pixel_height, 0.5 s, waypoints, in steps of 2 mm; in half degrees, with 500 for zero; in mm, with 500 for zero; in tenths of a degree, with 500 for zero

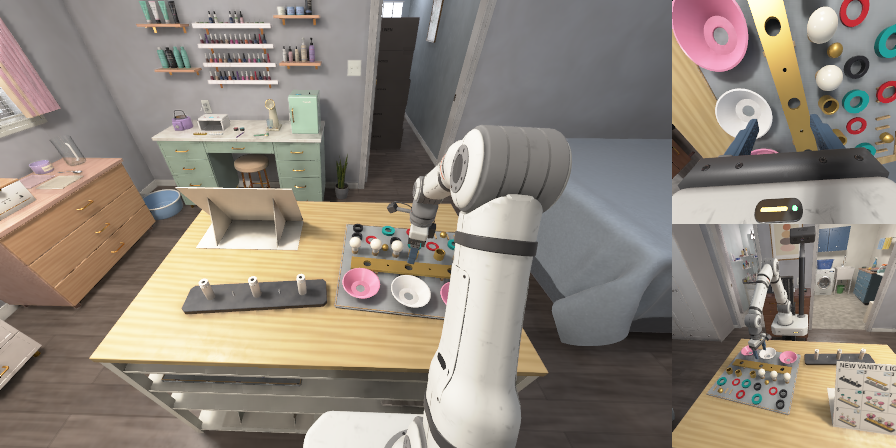R 244 568 563, 0 100 -1, 32 1 95, 74. Base. Camera 1514, 0 63 78, 100 0 0

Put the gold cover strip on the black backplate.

R411254453501477500500 B500500500
